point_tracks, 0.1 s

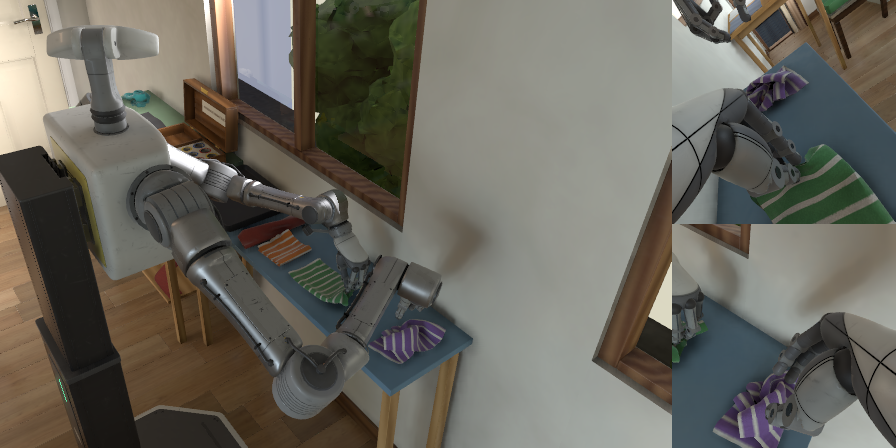R 167 205 1467, -30 66 69, 60 -43 67, 32, tips 15 27 134, 26 75 135, 7 75 135, -11 43 71. L 38 171 1676, -3 83 56, -65 -44 61, 0, tips 17 -40 135, 26 -56 136, 7 -54 136, -11 -47 61. Base. Camera 1137, 3 -83 -56
0: (423.7, 278.0, 1.384)
1: (398.1, 313.1, 1.449)
2: (409.3, 301.9, 1.484)
3: (0.015, 0.027, 0.134)
4: (0.026, 0.075, 0.135)
5: (0.007, 0.075, 0.135)
6: (-0.011, 0.043, 0.071)
10: (350.7, 250.0, 1.608)
11: (346.4, 282.7, 1.682)
12: (351.2, 286.4, 1.670)
13: (0.017, -0.040, 0.135)
14: (0.026, -0.056, 0.136)
15: (0.007, -0.054, 0.136)
16: (-0.011, -0.047, 0.061)
base: (0.000, 0.000, 0.000)

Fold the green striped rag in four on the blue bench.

0: (423.6, 278.0, 1.384)
1: (398.0, 313.1, 1.449)
2: (409.2, 301.9, 1.484)
6: (-0.011, 0.044, 0.072)
10: (346.1, 242.5, 1.614)
11: (343.4, 276.7, 1.684)
12: (348.2, 280.0, 1.671)
13: (0.018, -0.055, 0.131)
14: (0.024, -0.049, 0.134)
15: (0.006, -0.047, 0.133)
